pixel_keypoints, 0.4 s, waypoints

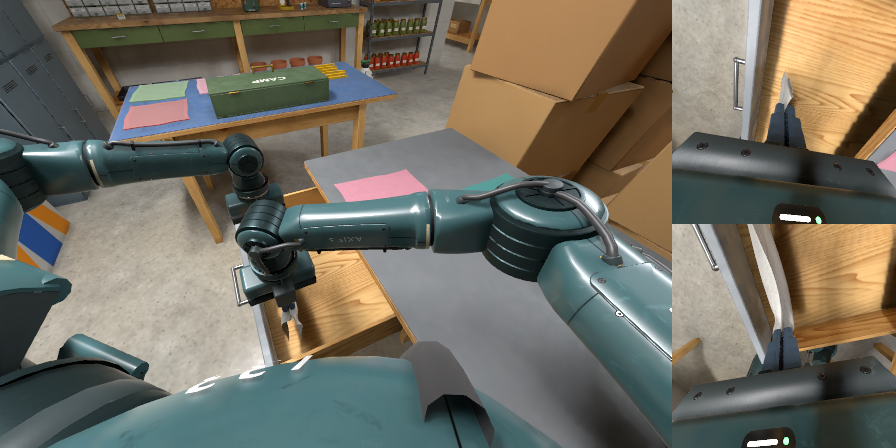R -92 151 487, 0 69 72, 92 -28 27, 2. L -167 24 607, 0 71 71, 92 -28 28, 2. Base. Head 18 46. Camera 1281, 0 -70 -72

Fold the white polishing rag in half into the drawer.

R441582554447632546455627543 L420473544433527536427530540 B500500500
